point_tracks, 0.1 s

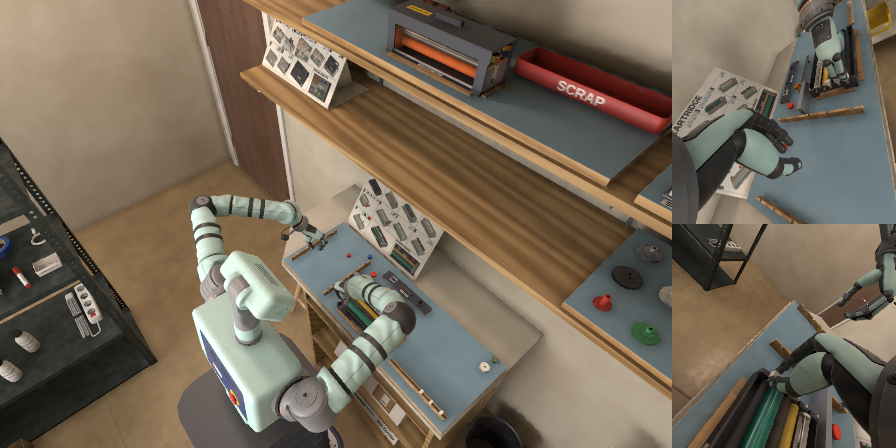R 20 276 1570, 3 67 74, -61 -57 55, 0, tips 13 30 105, 13 49 106, 6 37 55. L -75 90 1629, 3 67 74, -99 -6 10, 18, tips 13 -24 105, 18 -55 105, 3 -54 105. Base. Camera 1418, -3 -67 -74
0: (339.5, 278.8, 1.481)
1: (342.1, 299.3, 1.564)
2: (338.7, 295.6, 1.575)
3: (0.013, 0.030, 0.105)
4: (0.013, 0.049, 0.106)
5: (0.006, 0.037, 0.055)
10: (313.3, 225.5, 1.540)
11: (310.7, 246.0, 1.631)
12: (320.5, 246.7, 1.627)
13: (0.013, -0.024, 0.105)
14: (0.018, -0.055, 0.105)
15: (0.003, -0.054, 0.105)
base: (0.000, 0.000, 0.000)

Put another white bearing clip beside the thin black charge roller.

0: (339.6, 278.9, 1.481)
1: (342.4, 299.6, 1.564)
2: (338.5, 295.4, 1.576)
3: (0.013, 0.029, 0.105)
4: (0.013, 0.051, 0.106)
10: (313.4, 225.5, 1.540)
11: (310.7, 246.0, 1.631)
12: (320.5, 246.7, 1.627)
13: (0.013, -0.023, 0.105)
15: (0.003, -0.055, 0.104)
